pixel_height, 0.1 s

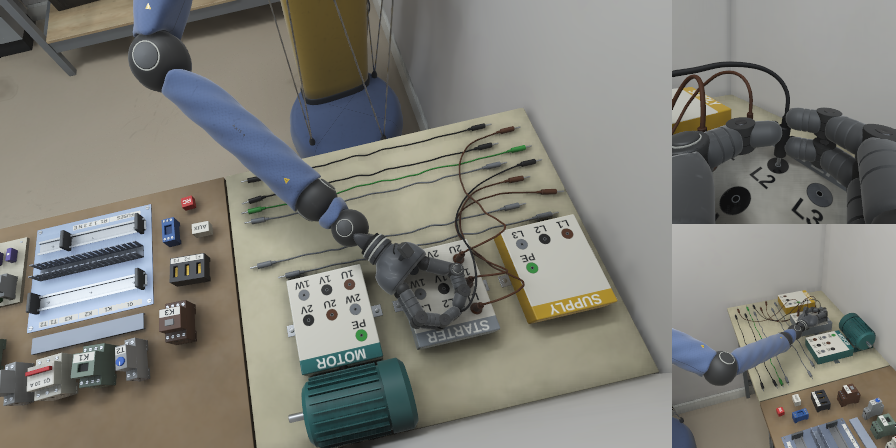R 161 755 138, 76 4 -65, -65 -8 -76, 2, tips 0 -14 158, 15 11 160, -15 12 160. Camera 846, -8 92 39, 100 9 0

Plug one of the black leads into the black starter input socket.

R456311085500500500498t500518488i500485492m500484490
